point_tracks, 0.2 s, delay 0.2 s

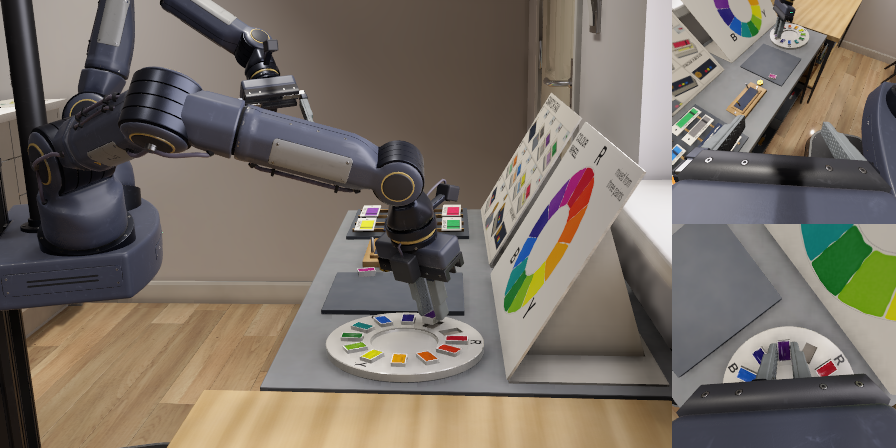R 138 120 1174, 26 83 49, 77 13 -63, 18. L -108 -187 1623, 29 82 -50, -94 16 -29, 110. Camera 453, -4 -97 -25
0: (413.7, 237.7, 1.116)
1: (420.5, 304.4, 1.186)
2: (442.8, 309.5, 1.162)
10: (265.3, 83.9, 1.682)
11: (248.5, 132.6, 1.604)
12: (311.7, 124.1, 1.642)

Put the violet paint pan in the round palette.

0: (414.4, 240.7, 1.116)
1: (426.0, 308.3, 1.181)
2: (437.8, 311.0, 1.169)
10: (265.3, 84.0, 1.683)
11: (248.5, 132.6, 1.604)
12: (311.8, 124.1, 1.642)
